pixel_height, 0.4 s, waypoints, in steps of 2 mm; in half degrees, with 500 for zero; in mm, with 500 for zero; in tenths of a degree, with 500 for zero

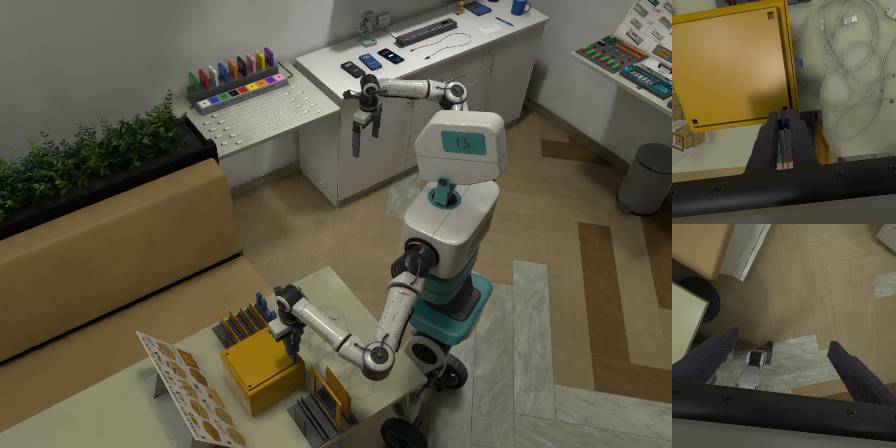R 138 1514 1861, 0 100 0, 55 0 84, 128. L -105 1693 1078, 0 100 -1, 81 0 59, 15. Base. Camera 1906, 1 72 69, 100 -2 0

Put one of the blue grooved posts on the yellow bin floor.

R365143196 L292347105501500500485
